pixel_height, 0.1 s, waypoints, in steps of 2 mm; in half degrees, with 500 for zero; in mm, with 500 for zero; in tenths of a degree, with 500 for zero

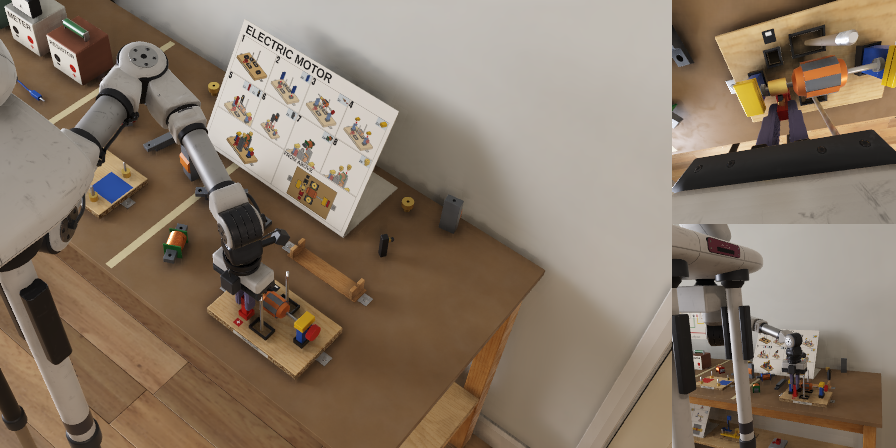R -100 1408 958, 1 100 0, 78 -1 -63, 13. Base. Camera 2277, 4 77 63, 100 -5 0

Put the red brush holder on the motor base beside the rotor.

R244299434500500500506 B500500500
